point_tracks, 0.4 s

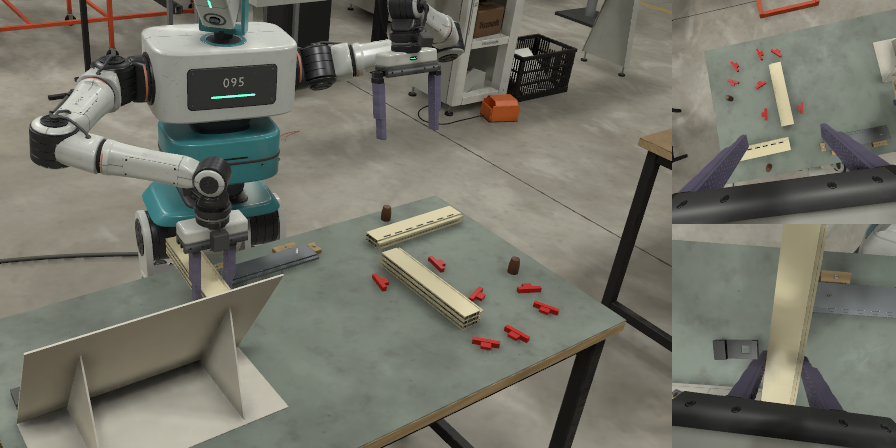R -248 135 1576, -8 86 51, 86 -19 47, 55. L 155 -205 1695, 5 95 32, -85 21 -48, 128. Base. Camera 1006, 8 -86 -50
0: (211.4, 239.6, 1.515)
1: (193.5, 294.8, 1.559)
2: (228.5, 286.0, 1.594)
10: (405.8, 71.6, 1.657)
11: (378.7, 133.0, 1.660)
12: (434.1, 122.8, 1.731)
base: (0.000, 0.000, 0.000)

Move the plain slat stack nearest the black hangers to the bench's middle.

0: (262.1, 241.6, 1.521)
1: (245.6, 288.7, 1.588)
2: (274.9, 295.9, 1.575)
10: (405.9, 71.5, 1.658)
11: (378.7, 132.9, 1.660)
12: (434.1, 122.8, 1.732)
